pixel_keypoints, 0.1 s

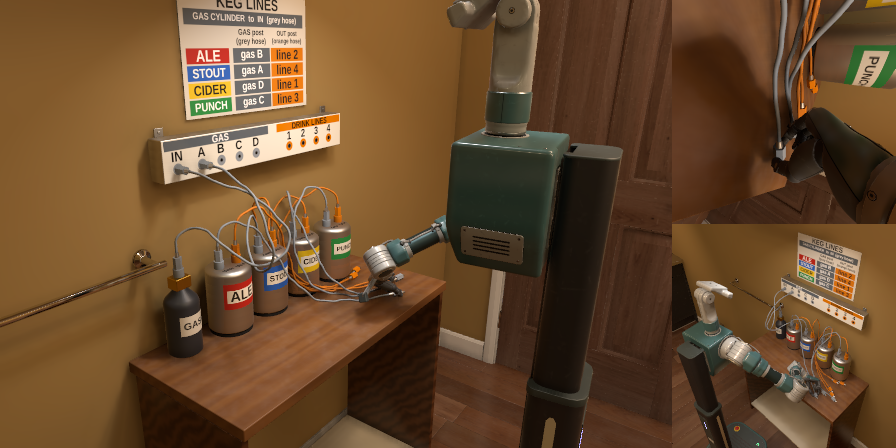R 177 205 1622, 66 53 54, -57 -11 81, 12, tips 15 27 124, 15 65 125, 6 44 75, -10 40 66, -21 39 59. Base. Camera 727, 1 -95 -32

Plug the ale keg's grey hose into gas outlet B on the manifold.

R533574500560603502555602497t500504500i501496500m500500500r500500500l500500500 B500500500
